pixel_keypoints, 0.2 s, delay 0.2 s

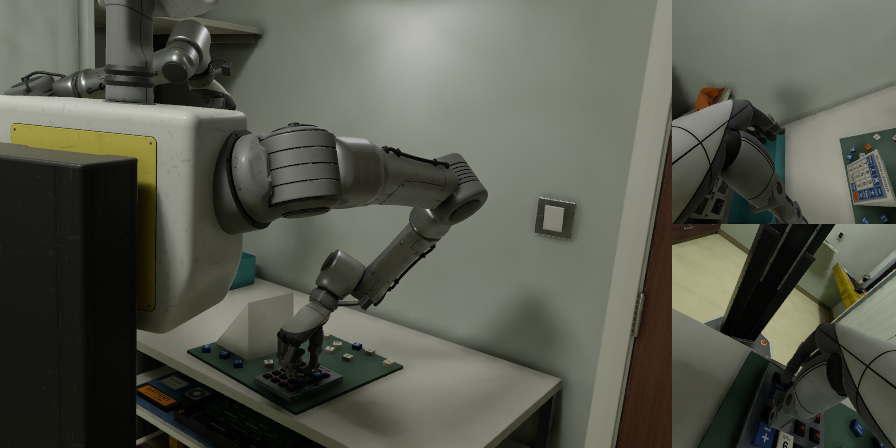R -73 312 1295, -7 98 20, -75 8 -66, 5, tips 17 36 123, 18 66 124, 7 47 80, -11 43 71. L -261 -181 1408, -7 98 20, -32 17 -93, 104, tips 9 10 133, 25 -112 135, 6 -113 135, -11 -113 131. Base. Camera 621, 7 -98 -20

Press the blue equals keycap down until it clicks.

R466643502466723500460726504t502509500i500492500m500500500r500500500 L385297500369380500397376500
